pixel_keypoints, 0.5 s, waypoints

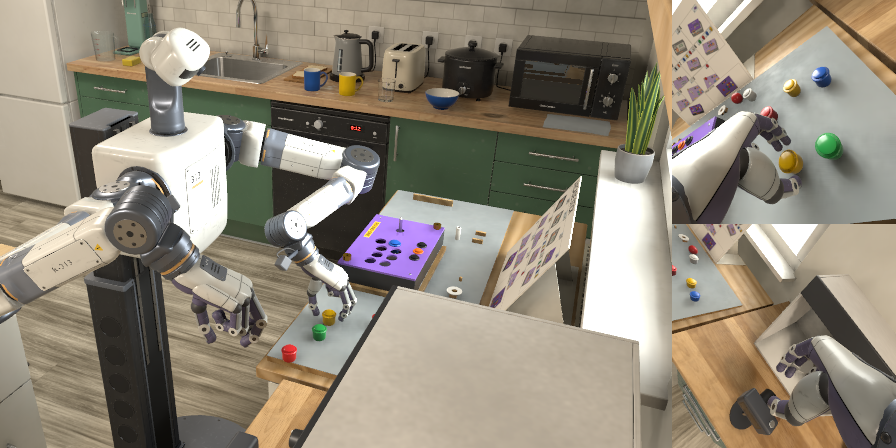R -157 162 958, -3 89 45, 100 0 5, 35, tips 15 22 124, 23 72 126, 6 72 125, -10 41 66, -21 39 60. L -15 201 1494, -3 89 46, -98 -10 14, 44, tips 15 -17 124, 24 -77 125, 6 -76 126, -10 -40 66, -22 -39 59. Camera 897, 2 -89 -45

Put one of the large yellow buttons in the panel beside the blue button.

R388557500371663500412663500t501499501i500501500m500500500r500500500l500500500 L494566502484631500501634503t500488500i500511500m500513499r500499500l500500500
